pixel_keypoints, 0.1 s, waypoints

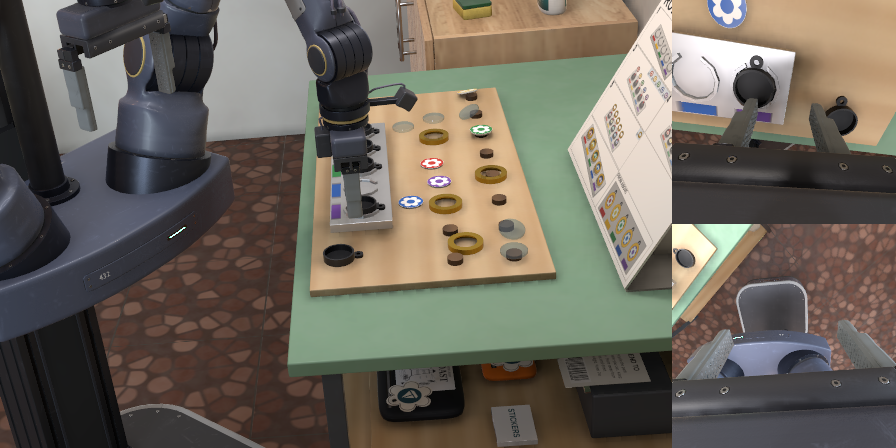R -239 -142 1221, 9 87 49, -62 43 -65, 110. L 25 -36 1537, 9 87 49, 5 49 -87, 54. Camera 1583, -9 -87 -49

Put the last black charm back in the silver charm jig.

R272163500333286500249345500 L492392459504527460497489462
